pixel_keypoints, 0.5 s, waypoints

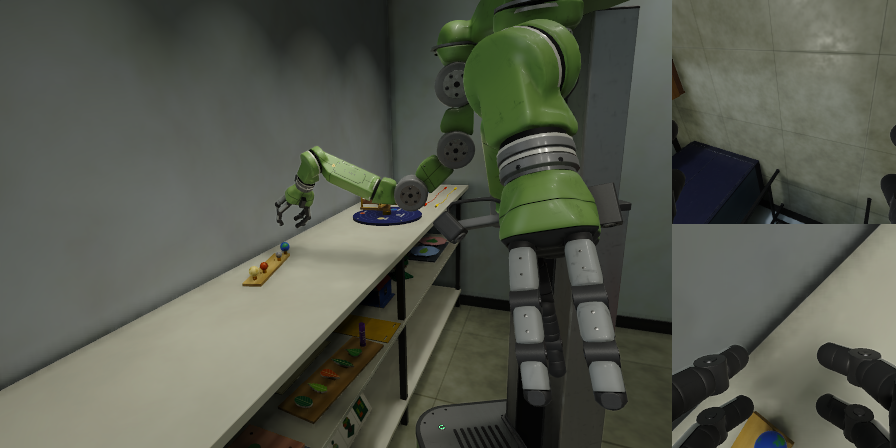R -160 -14 1385, -38 70 60, 90 13 41, 42, tips 18 -29 147, 18 29 147, -18 29 147, -18 -29 147. L 176 108 297, 5 96 -26, 53 20 83, 126, tips 18 74 147, 18 -74 147, -18 -74 147, -18 74 147. Base. Camera 437, -7 -96 -25

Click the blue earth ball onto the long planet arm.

R455464458436508452451501466t500500500i500500500m500500500r500500500 L707484500 B500500500
